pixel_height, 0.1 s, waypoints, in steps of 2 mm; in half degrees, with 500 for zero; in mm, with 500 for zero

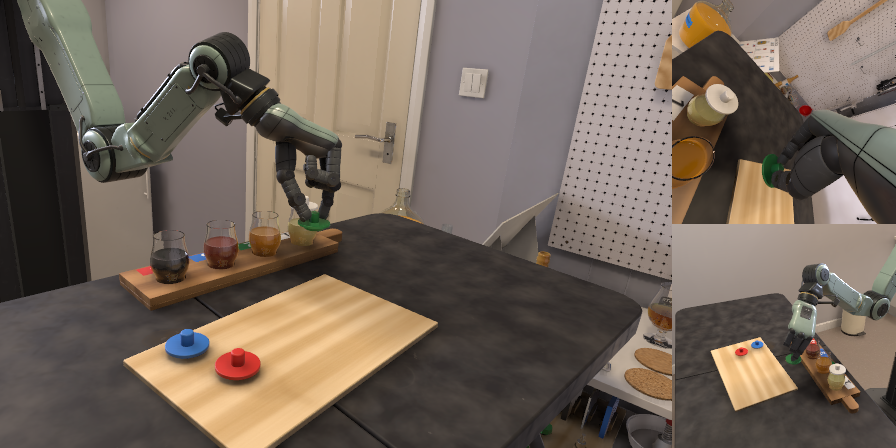R -17 232 744, 19 92 -34, 93 -6 37, 3, tips 20 40 148, 22 70 150, 8 53 78, -13 50 70. Camera 1293, 2 32 95, 100 -7 0

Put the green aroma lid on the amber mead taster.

R274189535501495502498t501506498i501495498m500500500r500500500
